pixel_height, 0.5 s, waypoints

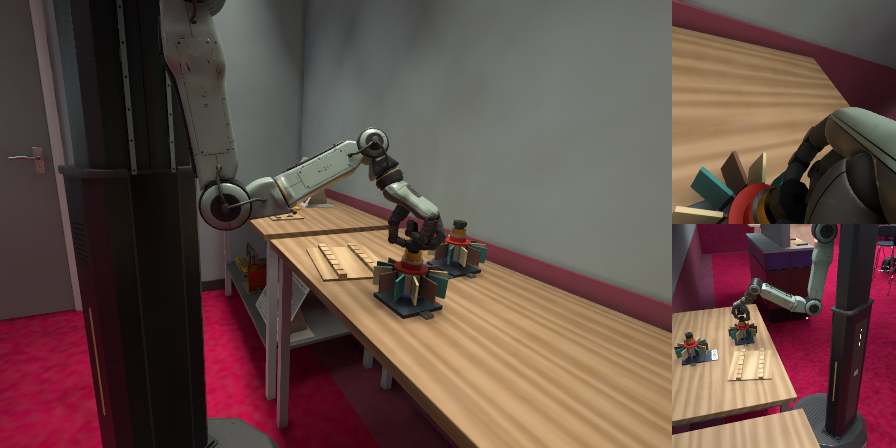R 199 234 726, 0 100 2, 90 1 -43, 17, tips 17 30 129, 25 81 130, 8 52 80, -13 49 71. Base. Camera 372, 1 24 97, 100 -6 0

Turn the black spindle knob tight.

R412248142500512500485t510517494i501484493m500501496r500502496 B500500500
